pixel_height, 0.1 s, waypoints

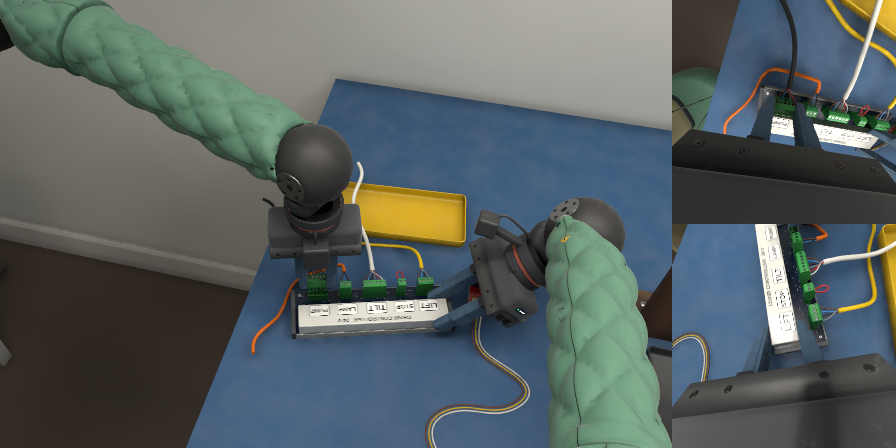R 149 699 459, -71 70 -4, -6 -1 100, 34. L -18 674 492, 1 100 1, 100 -1 6, 25. Camera 728, 1 75 66, 100 -1 0

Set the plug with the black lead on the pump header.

R440308029500500500467 L317278051500500500475
